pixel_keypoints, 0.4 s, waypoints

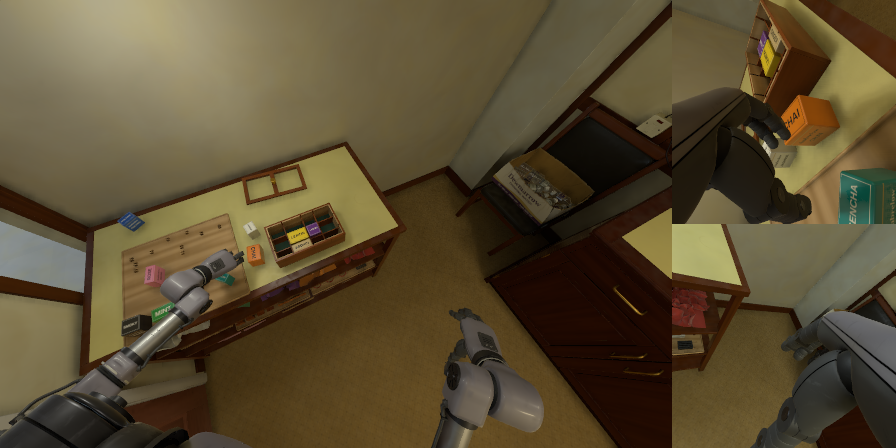R 318 301 610, 0 47 88, 34 -83 45, 96, tips 15 -12 123, 26 105 124, 5 106 125, -16 106 122, -40 102 103. L -403 145 857, -29 -1 96, -85 46 -26, 62, tips 15 -9 124, 24 -85 125, 5 -85 125, -11 -40 66, -27 -38 59. Base. Camera 1783, 0 -47 -88

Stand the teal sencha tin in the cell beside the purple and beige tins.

R641661500614699500618632500t500500500 L375560490377563502402557488t500500500i500500500m500501500r500500500l500500500 B500500500
